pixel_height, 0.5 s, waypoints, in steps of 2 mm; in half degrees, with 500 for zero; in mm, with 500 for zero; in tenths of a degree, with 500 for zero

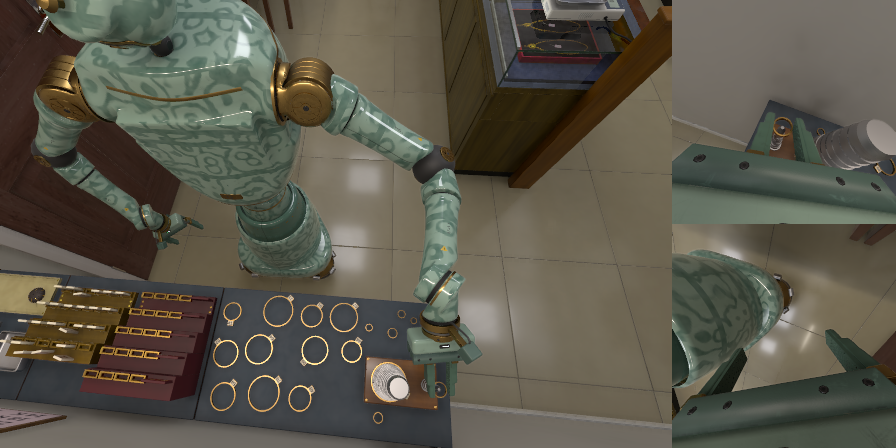R -633 1104 448, 24 97 8, -87 25 -43, 110. L 175 664 -55, 7 59 -81, -100 0 -8, 26. Base. Camera 1650, -3 92 40, 100 4 0

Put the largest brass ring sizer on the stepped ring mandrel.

R187233273 L432385463500500500494 B500500500
